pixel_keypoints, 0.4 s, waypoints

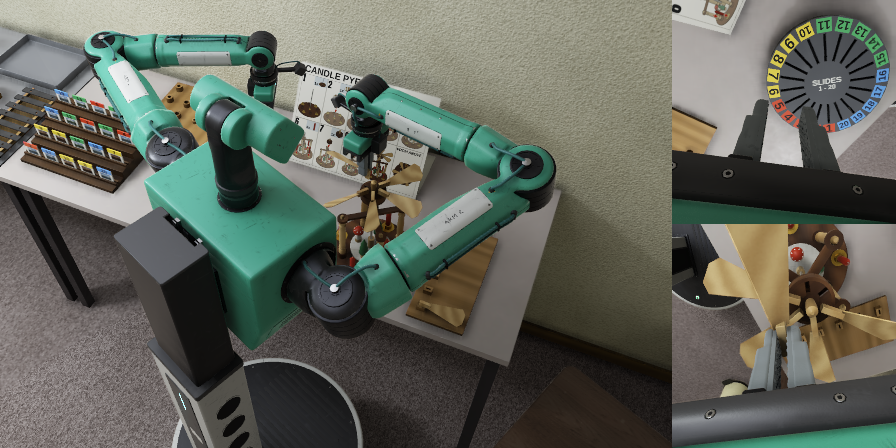R 67 -128 1552, 0 65 76, 61 -61 51, 7. L -177 -286 1791, 1 64 77, -4 77 -64, 28. Base. Camera 1473, -1 -64 -77

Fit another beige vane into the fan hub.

R527375516523434517528428514 L429284500 B500500500
